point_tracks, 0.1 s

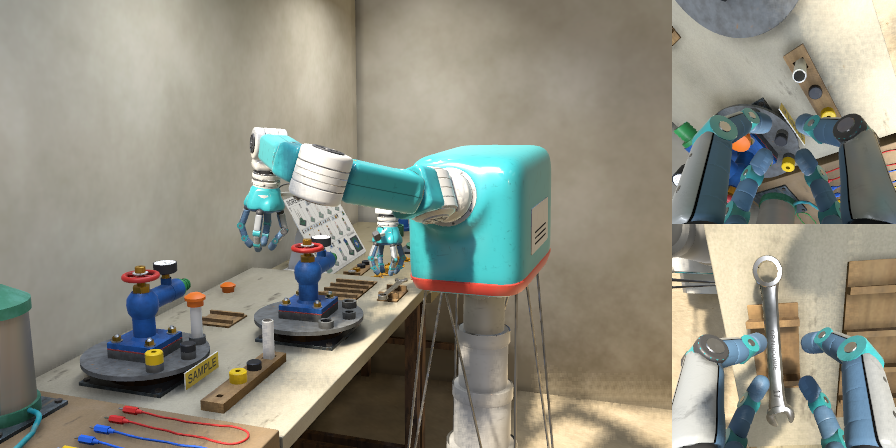R 145 132 2090, -2 100 9, -35 -9 93, 42, tips 0 -28 123, 28 0 123, 0 27 123, -27 0 123. L -160 42 1562, -10 96 24, 98 13 -12, 31, tips 0 22 123, 22 0 123, 0 -23 123, -23 0 123. Base. Camera 605, -2 -98 -19
0: (386.7, 227.3, 2.079)
1: (390.3, 270.8, 2.061)
2: (381.2, 267.6, 2.118)
3: (0.000, -0.028, 0.123)
4: (0.028, 0.000, 0.123)
5: (0.000, 0.027, 0.123)
6: (-0.027, 0.000, 0.123)
10: (264.6, 187.6, 1.533)
11: (271.9, 244.1, 1.559)
12: (248.5, 240.8, 1.565)
13: (0.000, 0.022, 0.123)
14: (0.022, 0.000, 0.123)
15: (0.000, -0.023, 0.123)
16: (-0.023, 0.000, 0.123)
base: (0.000, 0.000, 0.000)

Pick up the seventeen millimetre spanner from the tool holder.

0: (391.2, 232.8, 2.085)
1: (396.6, 276.1, 2.078)
2: (386.4, 271.4, 2.134)
4: (0.027, 0.000, 0.124)
10: (264.6, 187.5, 1.533)
11: (272.0, 244.0, 1.559)
12: (248.5, 240.7, 1.565)
